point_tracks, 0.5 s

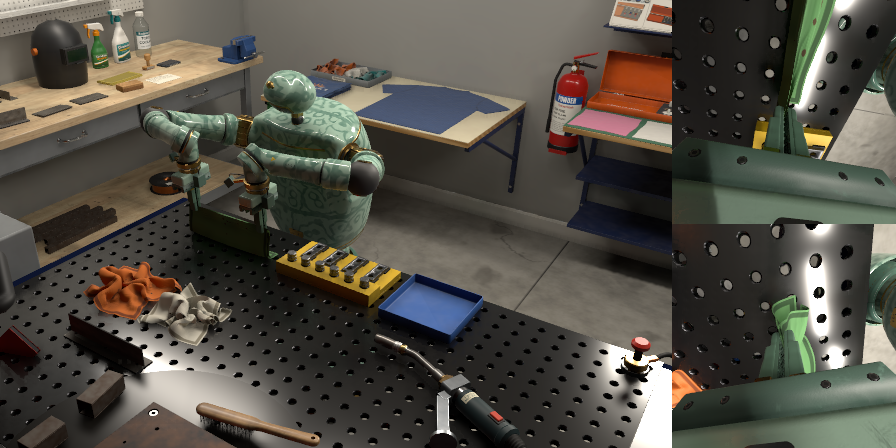R -417 -55 2078, 3 85 52, 56 -45 70, 4. L -208 10 1956, 3 85 52, 56 -45 70, 4. Base. Camera 1026, 1 -88 -47
0: (188.8, 168.4, 2.016)
1: (191.8, 206.2, 2.070)
2: (197.4, 202.8, 2.086)
10: (256.6, 188.7, 1.893)
11: (263.2, 224.6, 1.964)
12: (257.8, 228.3, 1.948)
base: (0.000, 0.000, 0.000)

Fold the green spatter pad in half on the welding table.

0: (180.1, 181.5, 1.999)
1: (185.4, 218.0, 2.060)
2: (191.4, 213.6, 2.077)
10: (247.4, 202.6, 1.876)
11: (256.7, 235.8, 1.954)
12: (250.9, 240.7, 1.938)
